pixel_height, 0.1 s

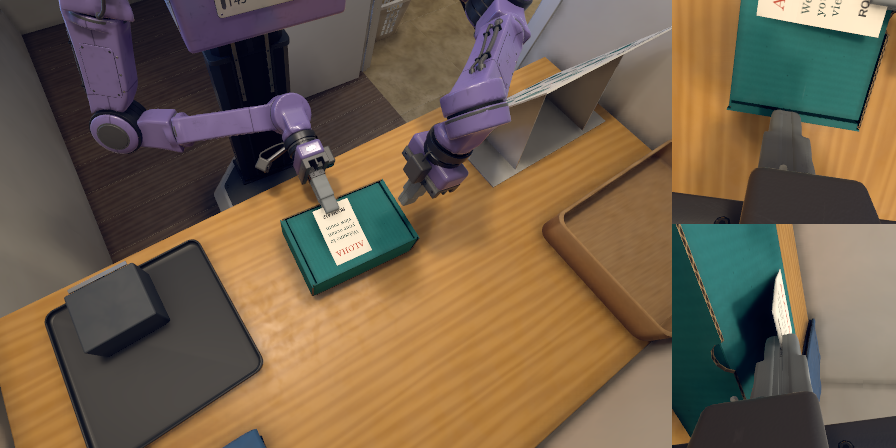R 31 619 327, 43 24 -87, 11 -97 -22, 0. L 170 556 318, -18 98 -9, -45 0 89, 0. Base. Camera 713, 6 90 42, 100 -7 0

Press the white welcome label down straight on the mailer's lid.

R329206093500500500499 L375222132499500500500
